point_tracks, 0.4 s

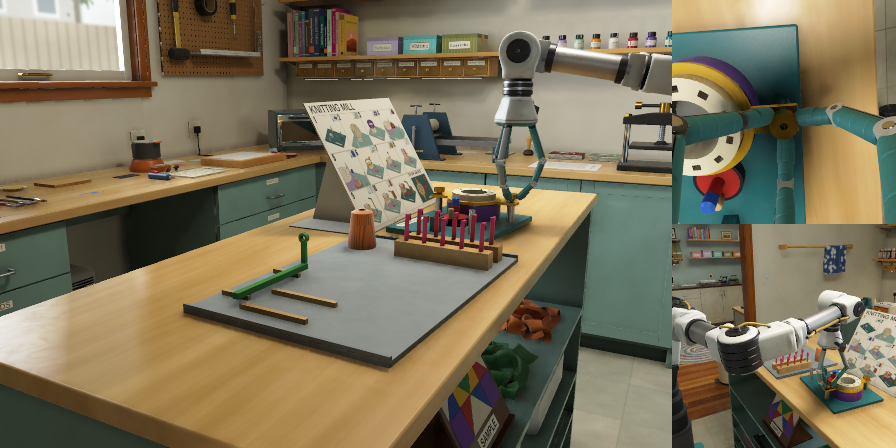R 371 -62 1298, 0 98 21, 32 20 -93, 18, tips 0 -16 199, 13 9 199, -12 9 198. Camera 311, -1 -97 -23
0: (514.0, 136.1, 1.272)
1: (505.5, 192.1, 1.315)
2: (516.0, 194.8, 1.280)
3: (0.000, -0.016, 0.199)
4: (0.013, 0.009, 0.199)
5: (-0.012, 0.009, 0.198)

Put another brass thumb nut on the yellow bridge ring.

0: (515.0, 136.5, 1.271)
1: (513.0, 193.1, 1.306)
2: (508.5, 194.5, 1.288)
3: (-0.001, -0.003, 0.195)
4: (-0.006, 0.001, 0.192)
5: (0.007, -0.007, 0.189)
